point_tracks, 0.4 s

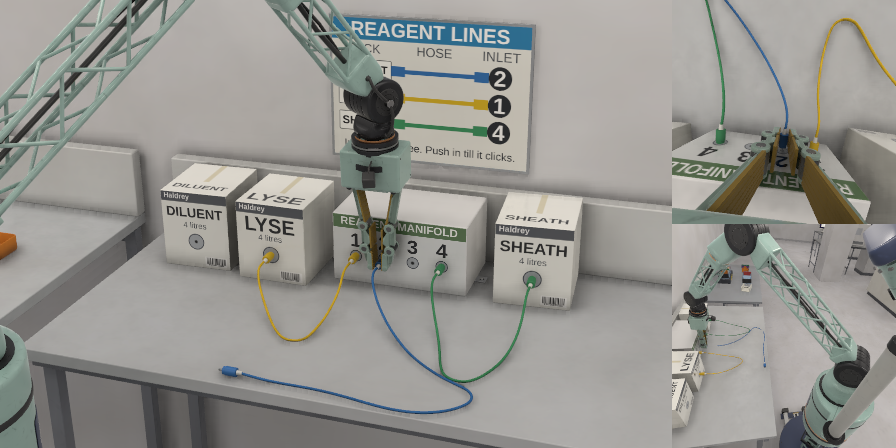R 86 65 2227, 5 89 45, -94 -11 33, 15. Base. Camera 1909, -2 -92 -39
0: (376.3, 201.4, 2.173)
1: (386.8, 256.8, 2.221)
2: (369.9, 254.6, 2.233)
base: (0.000, 0.000, 0.000)

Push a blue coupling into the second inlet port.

0: (378.4, 199.1, 2.183)
1: (385.4, 253.6, 2.235)
2: (375.9, 252.4, 2.241)
